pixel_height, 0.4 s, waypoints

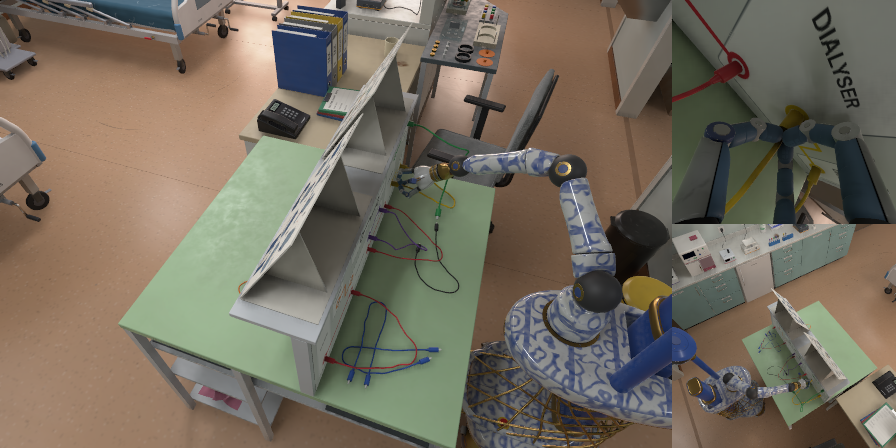R 235 1085 1144, -71 63 30, 5 -39 92, 3, tips 0 -10 132, 6 4 128, -9 7 133. Base. Camera 1185, 0 75 66, 100 0 0

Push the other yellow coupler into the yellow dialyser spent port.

R402184105499497499521t500491500i511506505m491503499 B500500500
